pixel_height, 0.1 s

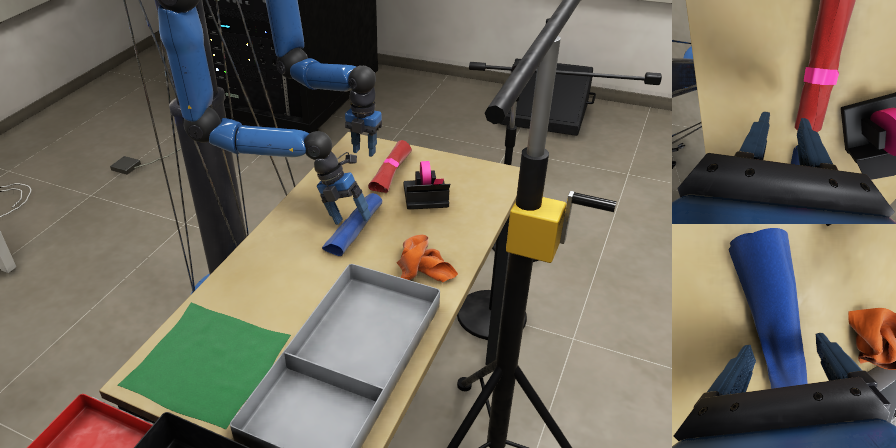R -23 1125 1514, 35 92 -18, 81 -40 -42, 85. L 22 1058 1754, -1 100 0, 89 1 -46, 40. Base. Camera 1165, -4 60 80, 100 6 0

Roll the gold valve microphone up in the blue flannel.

R350215042495500489500 L363148106 B500500500
